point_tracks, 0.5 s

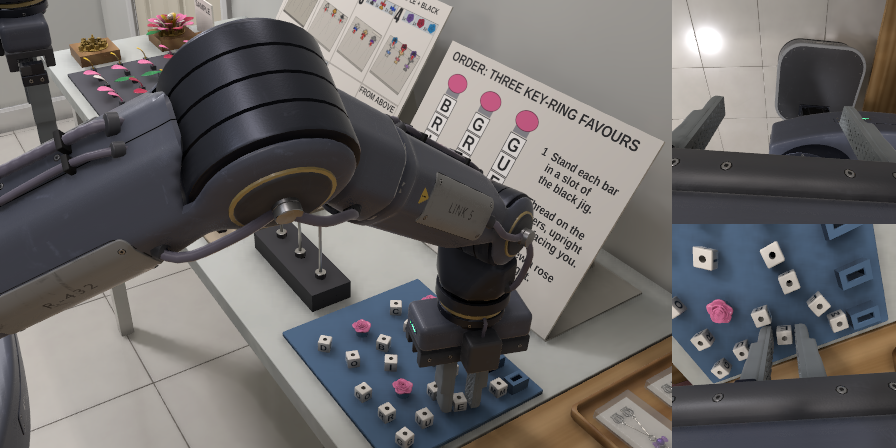R 129 179 793, 0 83 56, 98 -12 18, 20. L -342 -130 879, -1 83 56, 42 51 -75, 110. Base. Camera 615, 0 -83 -56
0: (469.5, 306.5, 0.726)
1: (439.7, 397.5, 0.789)
2: (476.0, 391.4, 0.797)
10: (16.7, 8.9, 0.812)
11: (48.3, 134.6, 0.830)
12: (33.4, 90.0, 0.928)
base: (0.000, 0.000, 0.000)

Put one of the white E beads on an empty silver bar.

0: (469.9, 306.7, 0.727)
1: (445.9, 396.6, 0.791)
2: (470.4, 392.5, 0.796)
10: (16.7, 9.0, 0.812)
11: (48.4, 134.6, 0.831)
12: (33.5, 90.0, 0.928)
